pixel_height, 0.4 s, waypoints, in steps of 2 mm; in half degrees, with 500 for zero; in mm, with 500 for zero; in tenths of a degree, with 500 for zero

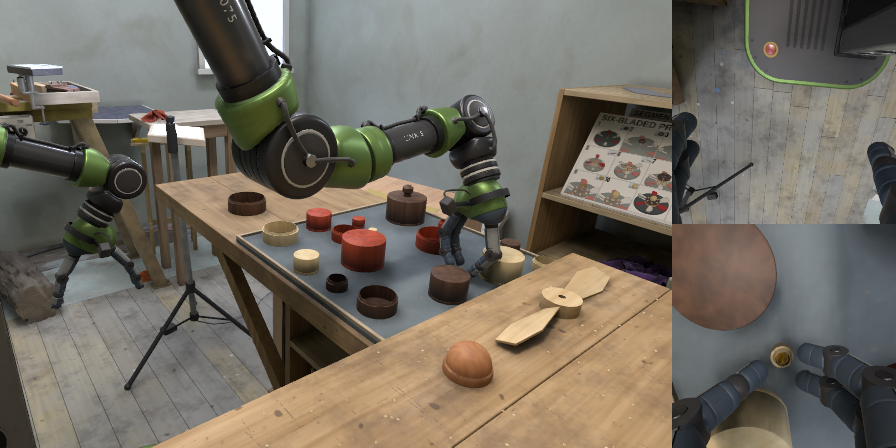R 236 360 745, -9 100 4, -59 -8 80, 21, tips 0 -21 145, 12 19 147, -12 16 146. L -448 496 838, 0 100 0, -78 0 -62, 126, tips 0 75 145, 12 -74 147, -12 -74 147. Base. Camera 1196, 2 37 93, 100 -4 0

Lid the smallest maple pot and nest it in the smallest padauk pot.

R463256423500500500506t500498500i500504500m500506501 L098289350i500500500m500500500 B500500500
